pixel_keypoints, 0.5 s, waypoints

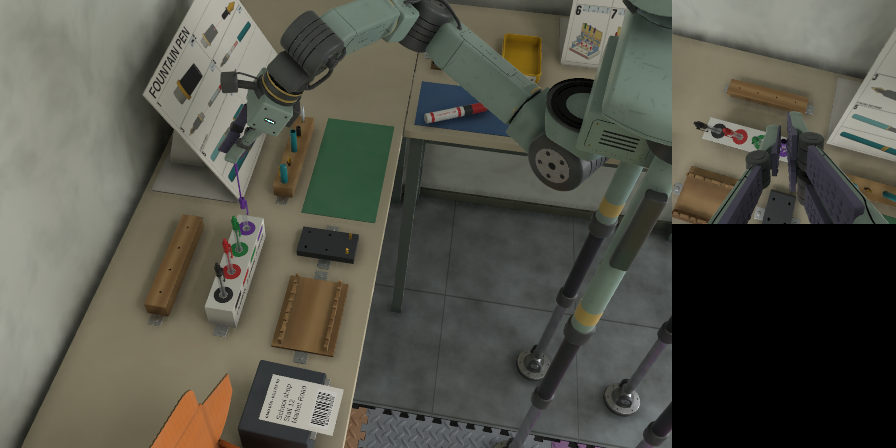R -167 -120 1154, -54 55 63, -7 -78 62, 6. Camera 1865, 0 -63 -78

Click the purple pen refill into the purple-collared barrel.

R437371555403446551403426552
